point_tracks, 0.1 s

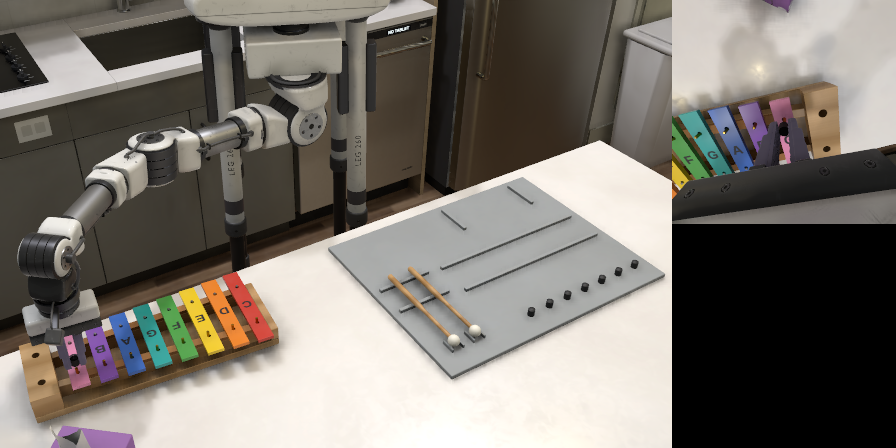R -442 227 1302, -1 80 60, -90 25 -35, 13. Base. Camera 1041, 0 -81 -59
0: (58.7, 305.1, 1.230)
1: (83.1, 354.6, 1.307)
2: (63.1, 360.7, 1.296)
base: (0.000, 0.000, 0.000)

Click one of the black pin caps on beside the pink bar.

0: (58.9, 306.0, 1.231)
1: (79.5, 356.7, 1.306)
2: (67.3, 360.4, 1.299)
